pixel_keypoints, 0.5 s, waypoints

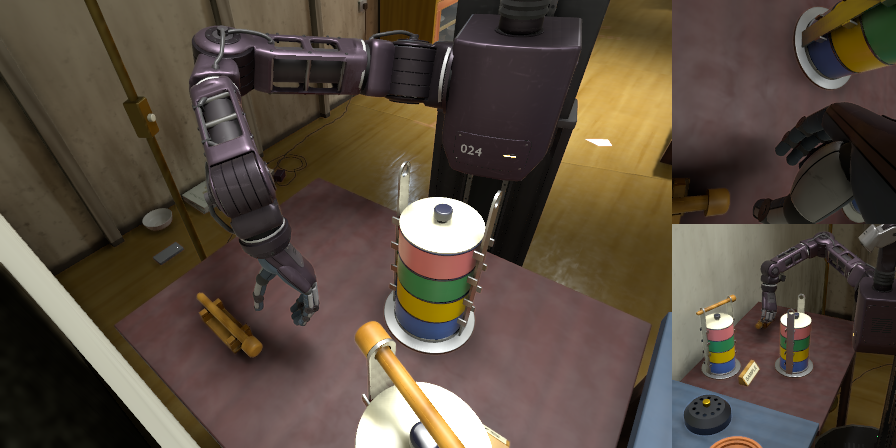R -84 120 562, -35 85 40, 91 22 34, 41, tips 12 12 104, 18 66 105, 3 66 105, -10 66 102, -23 69 92. Base. Camera 564, -7 -74 -67

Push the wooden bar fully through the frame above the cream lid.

R430562561398674521428657558t500500500i499501500m500500500r500500500l500500500
